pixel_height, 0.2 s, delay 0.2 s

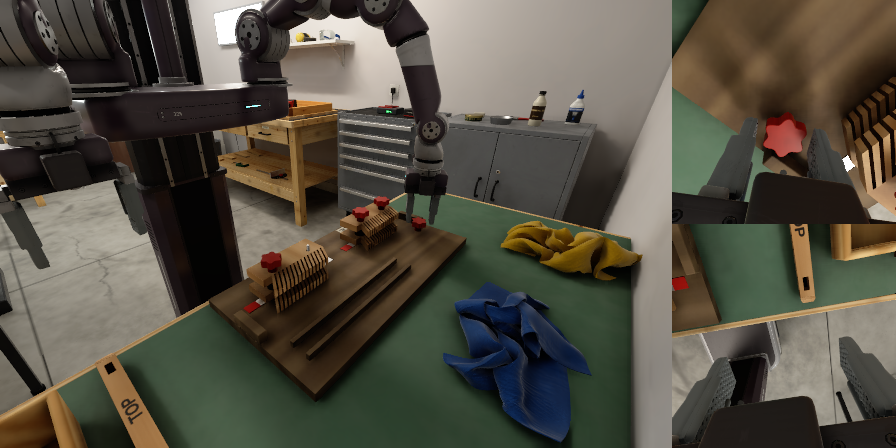R -313 188 333, 0 100 0, -65 0 -76, 94. L 214 339 696, -1 100 0, -99 -1 16, 46. Base. Camera 395, 0 46 89, 100 1 0

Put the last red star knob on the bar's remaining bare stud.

R091237206500500500500 L418223036500500500500 B500500500
